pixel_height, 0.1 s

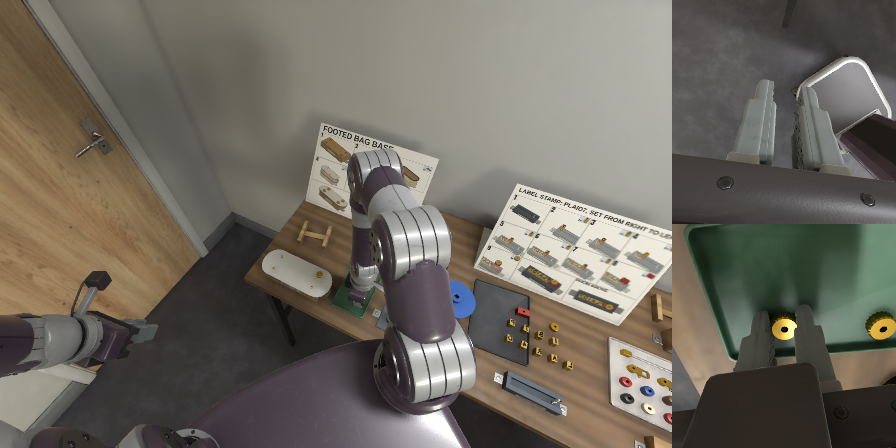R 73 869 370, 0 100 0, 39 0 92, 19. L -377 593 190, 13 92 38, 94 1 -34, 18. Base. Head -23 53. Camera 887, 0 80 60, 100 0 0

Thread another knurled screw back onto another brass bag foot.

R359298021500498500494 L143329294 B500500500
